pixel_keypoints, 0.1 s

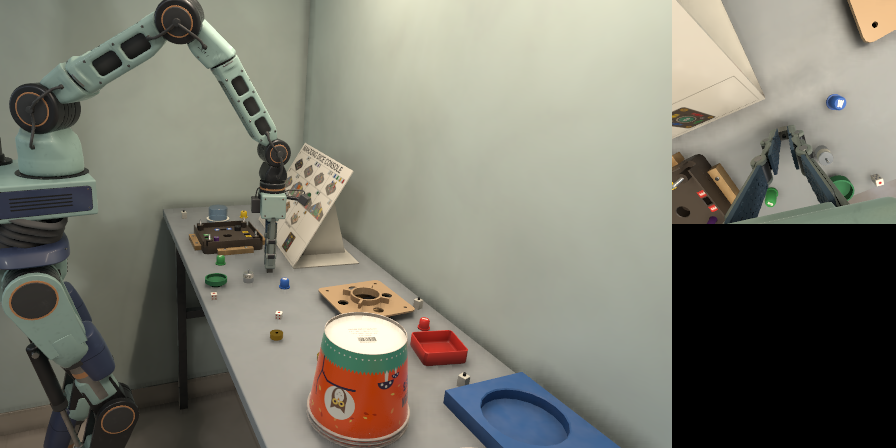R -171 91 1333, -7 95 31, 22 31 -92, 15. Base. Camera 543, 7 -95 -31

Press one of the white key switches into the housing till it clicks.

R435484500433547497434553502
